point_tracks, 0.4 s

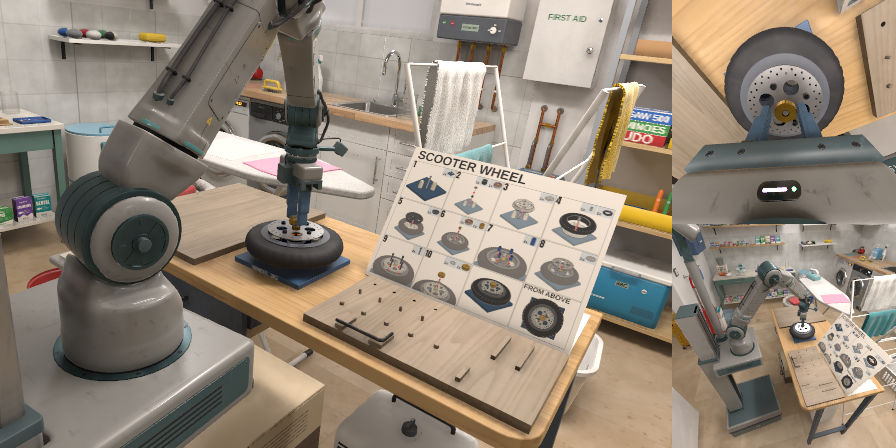R -83 -17 1076, -10 93 35, 50 35 -79, 38. Base. Camera 482, 10 -93 -35
0: (300.0, 159.5, 1.035)
1: (289.9, 210.3, 1.099)
2: (302.1, 219.5, 1.053)
base: (0.000, 0.000, 0.000)

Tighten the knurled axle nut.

0: (300.3, 159.7, 1.034)
1: (282.9, 212.6, 1.081)
2: (309.1, 217.1, 1.071)
